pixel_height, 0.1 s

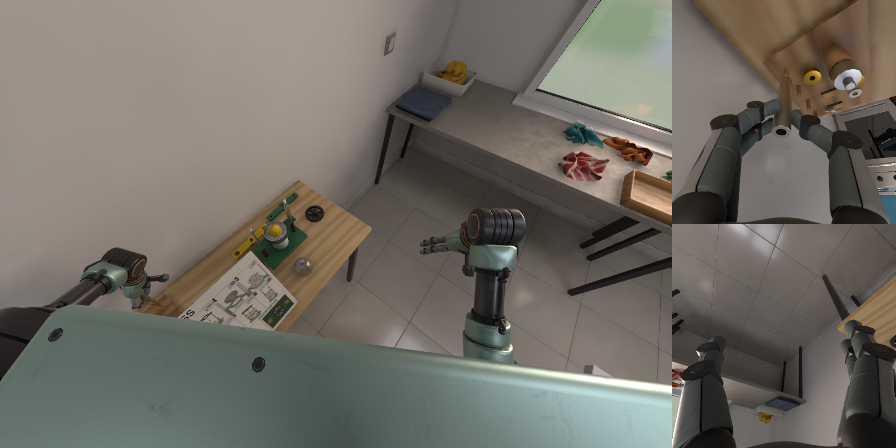R 329 579 278, 15 96 26, -98 12 13, 126, tips 0 -75 146, 12 74 147, -12 74 147. L -644 759 196, -41 90 -11, 27 0 -96, 9, tips 0 14 145, 12 -11 146, -12 -13 146. Base. Camera 892, 0 85 53, 100 0 0

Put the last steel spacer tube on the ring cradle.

R450249313500500500500t500500500i500500500m500500500 L149286155500508499491t500487494i500512495m500510496 B500500500
